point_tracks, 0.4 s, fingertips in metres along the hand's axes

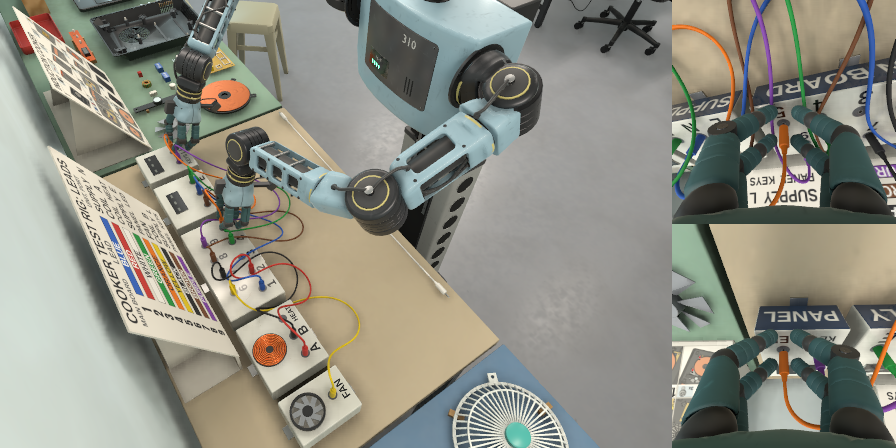R -416 -216 1195, -36 73 58, 57 66 -49, 12, tips 19 -14 131, 19 14 131, -19 15 131, -19 -15 131. L -248 -11 1044, -33 66 68, 35 75 -56, 13, tips 19 15 131, 19 -14 131, -19 -15 131, -19 15 131. Base. Camera 912, 4 -60 -80
0: (186.2, 101.8, 1.125)
1: (176.3, 138.5, 1.202)
2: (181.0, 145.3, 1.187)
3 thumb: (0.019, -0.014, 0.131)
4 index: (0.019, 0.014, 0.131)
5 middle: (-0.019, 0.015, 0.131)
6 ring: (-0.019, -0.015, 0.131)
10: (238.0, 181.3, 0.962)
11: (230.1, 223.8, 1.034)
12: (227.0, 213.0, 1.053)
13 thumb: (0.019, 0.015, 0.131)
14 index: (0.019, -0.014, 0.131)
15 middle: (-0.019, -0.015, 0.131)
16 ring: (-0.019, 0.015, 0.131)
base: (0.000, 0.000, 0.000)

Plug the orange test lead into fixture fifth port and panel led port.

0: (184.9, 101.6, 1.123)
1: (175.0, 137.3, 1.203)
2: (181.0, 146.1, 1.184)
3 thumb: (0.019, -0.019, 0.131)
4 index: (0.019, 0.018, 0.131)
5 middle: (-0.019, 0.017, 0.131)
6 ring: (-0.019, -0.018, 0.131)
10: (237.7, 181.0, 0.961)
11: (230.1, 224.3, 1.032)
12: (226.6, 212.2, 1.053)
13 thumb: (0.019, 0.017, 0.131)
14 index: (0.019, -0.017, 0.131)
15 middle: (-0.019, -0.017, 0.131)
16 ring: (-0.019, 0.016, 0.131)
